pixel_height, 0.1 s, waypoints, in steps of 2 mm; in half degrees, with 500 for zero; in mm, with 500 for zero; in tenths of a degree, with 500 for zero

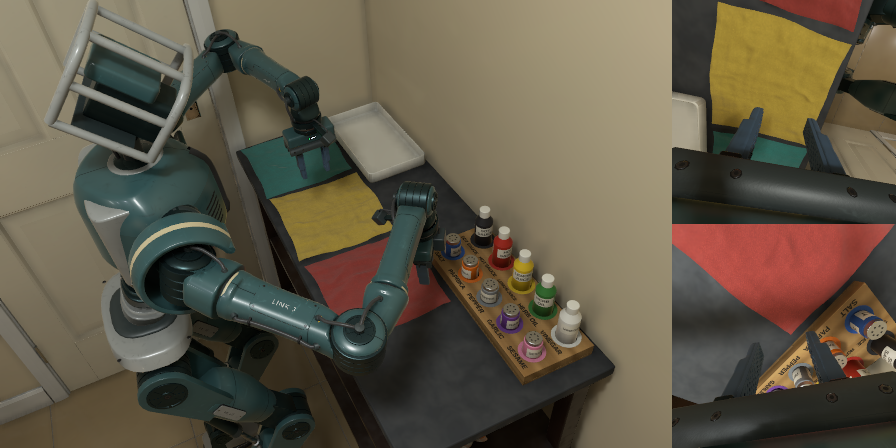R 81 972 865, 8 99 9, 23 -10 97, 50. L -151 925 1161, 1 100 0, -92 1 -39, 47. Base. Camera 1897, -8 69 72, 99 11 0

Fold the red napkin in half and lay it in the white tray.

R420270462503517507500 L320177479500502499500 B500500500
